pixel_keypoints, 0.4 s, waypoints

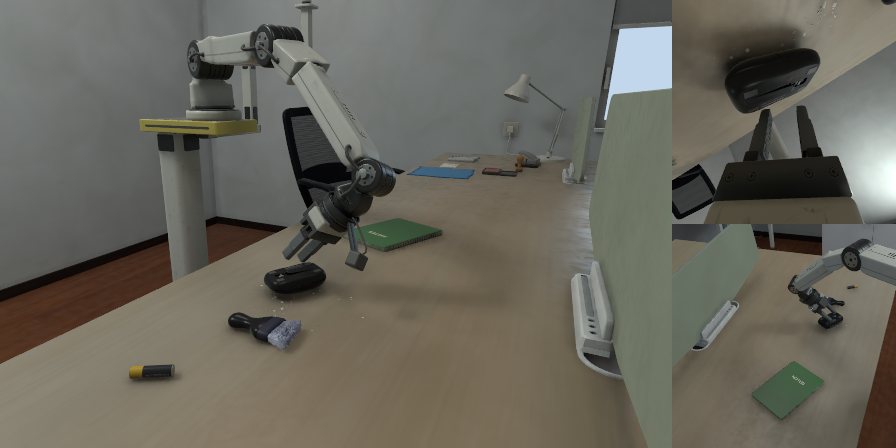R -67 51 753, -67 65 36, -60 -19 -78, 28. Camera 1071, 1 -96 -28

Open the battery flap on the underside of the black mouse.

R488445519464538492450539482
